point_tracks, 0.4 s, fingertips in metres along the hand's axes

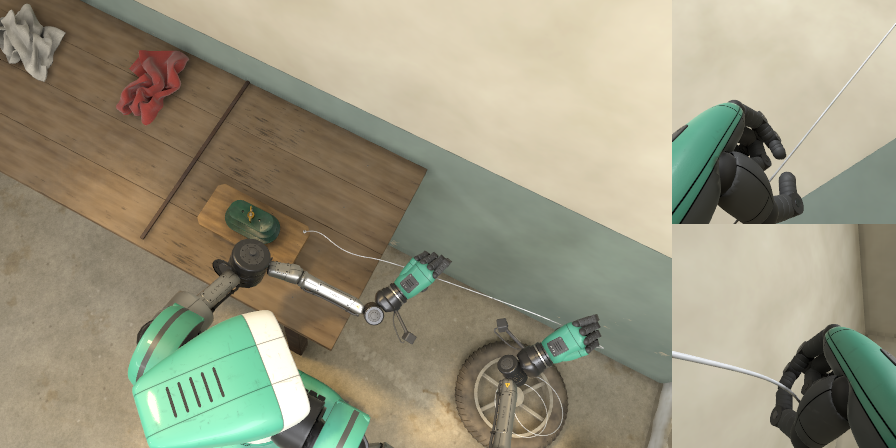R 591 217 1470, 86 -32 40, 24 -43 -87, 0, tips 17 40 106, 19 50 107, 6 45 63, -10 43 56, -22 42 51. L 276 102 1623, 71 -37 59, -35 54 76, 6, tips 17 -30 107, 18 -60 108, 6 -43 75, -10 -40 66, -21 -39 60. Base. Camera 1776, 3 -34 -94
0: (556.3, 338.9, 1.422)
1: (591.8, 319.6, 1.479)
2: (597.0, 317.0, 1.461)
3 thumb: (0.017, 0.040, 0.106)
4 index: (0.019, 0.050, 0.107)
5 middle: (0.006, 0.045, 0.063)
6 ring: (-0.010, 0.043, 0.056)
7 little: (-0.022, 0.042, 0.051)
10: (414.1, 284.2, 1.551)
11: (442.1, 266.2, 1.633)
12: (447.1, 261.0, 1.613)
13 thumb: (0.017, -0.030, 0.107)
14 index: (0.018, -0.060, 0.108)
15 middle: (0.006, -0.043, 0.075)
16 ring: (-0.010, -0.040, 0.066)
17 little: (-0.021, -0.039, 0.060)
base: (0.000, 0.000, 0.000)

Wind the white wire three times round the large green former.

0: (556.4, 339.0, 1.422)
1: (592.0, 319.7, 1.478)
2: (597.2, 317.0, 1.461)
3 thumb: (0.018, 0.047, 0.102)
4 index: (0.021, 0.044, 0.104)
5 middle: (0.006, 0.044, 0.063)
7 little: (-0.021, 0.041, 0.051)
10: (414.0, 284.3, 1.551)
11: (442.6, 265.7, 1.630)
12: (446.4, 261.7, 1.615)
13 thumb: (0.018, -0.035, 0.106)
14 index: (0.019, -0.052, 0.108)
15 middle: (0.006, -0.044, 0.075)
16 ring: (-0.010, -0.040, 0.065)
